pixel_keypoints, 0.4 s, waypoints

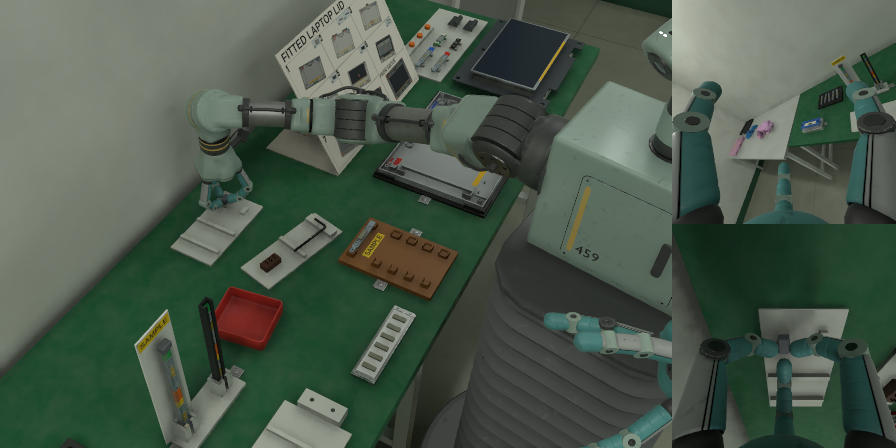R -237 -48 1589, -1 70 72, 51 62 -60, 16, tips 0 -16 133, 14 8 133, -13 8 133. L 231 145 734, -99 6 9, 5 -50 87, 142, tips 0 82 147, 71 -41 147, -71 -41 147. Base. Camera 1881, 0 -70 -72

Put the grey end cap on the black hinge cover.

R381400501384459499390471502t500500500i499499500m508495499 L858713500718644500757812500 B500500500
